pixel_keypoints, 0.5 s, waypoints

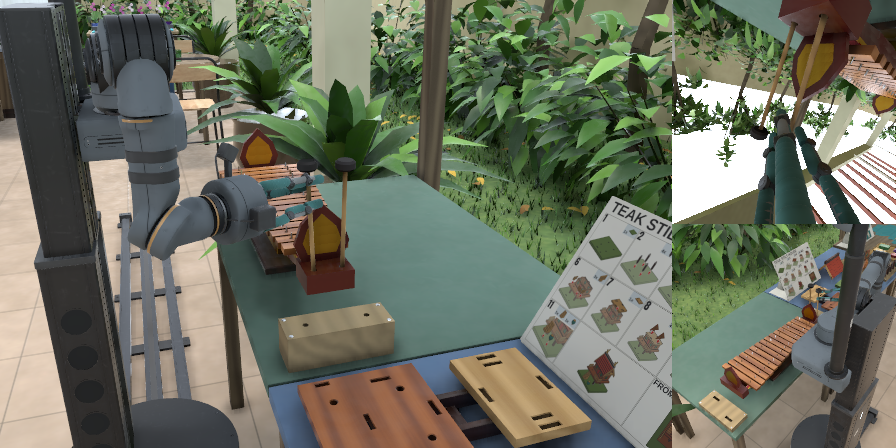R -45 -58 1050, 67 -21 71, -41 70 59, 34. Base. Camera 614, 0 -93 -38

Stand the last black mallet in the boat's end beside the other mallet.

R408465474473418469452482488 B500500500
